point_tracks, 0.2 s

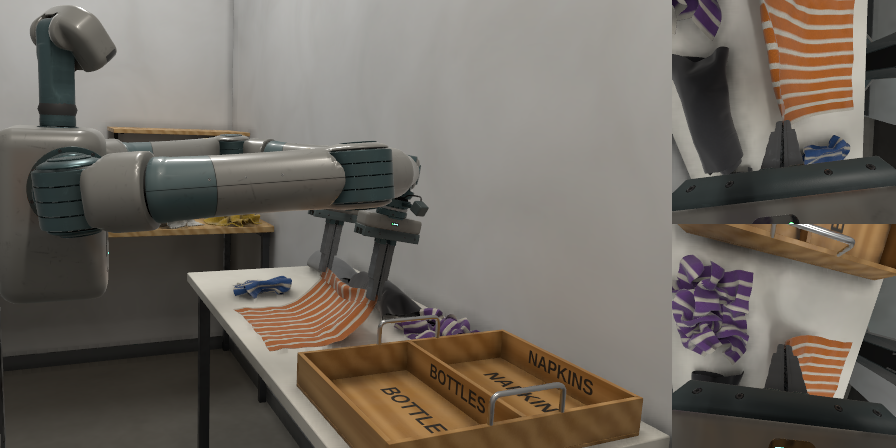R 79 145 1329, -20 98 8, -90 -15 -42, 2. L -26 104 1564, -20 98 8, -90 -15 -42, 2. Base. Camera 445, 4 -99 -16
0: (385.2, 236.4, 1.319)
1: (377.6, 293.6, 1.333)
2: (368.4, 292.4, 1.324)
10: (334.4, 217.6, 1.554)
11: (320.4, 265.2, 1.559)
12: (328.5, 266.3, 1.568)
base: (0.000, 0.000, 0.000)

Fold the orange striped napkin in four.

0: (398.3, 239.9, 1.331)
1: (389.3, 296.3, 1.345)
2: (381.1, 295.2, 1.336)
10: (346.0, 220.3, 1.566)
11: (331.5, 267.4, 1.571)
12: (338.8, 268.5, 1.580)
